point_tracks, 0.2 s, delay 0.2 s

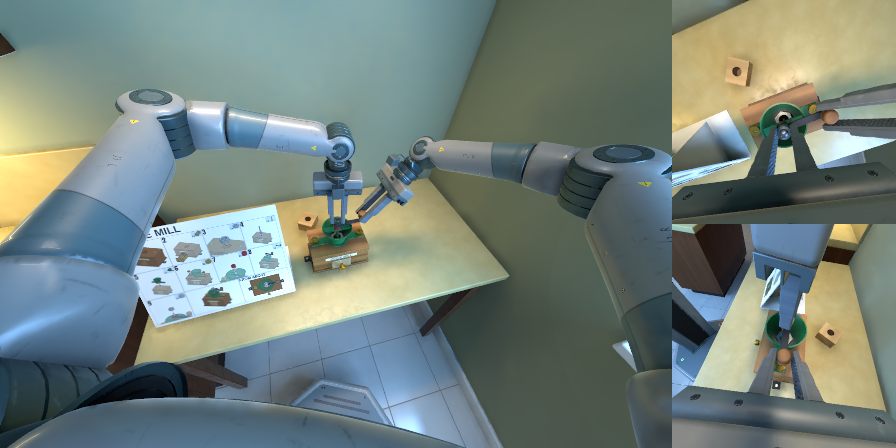R 85 -29 728, -62 63 47, -26 -72 64, 27. L 4 -16 707, 0 66 75, 100 -2 2, 23. Base. Camera 714, 0 -66 -75
0: (388.1, 188.2, 0.672)
1: (363.7, 219.4, 0.713)
2: (358.8, 209.3, 0.743)
10: (336.6, 188.5, 0.617)
11: (343.2, 217.6, 0.708)
12: (329.5, 218.0, 0.707)
base: (0.000, 0.000, 0.000)

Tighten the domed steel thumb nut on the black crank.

0: (388.1, 188.2, 0.672)
1: (363.6, 219.4, 0.713)
2: (358.8, 209.3, 0.743)
10: (336.5, 188.3, 0.617)
11: (338.1, 219.7, 0.702)
12: (334.7, 215.8, 0.713)
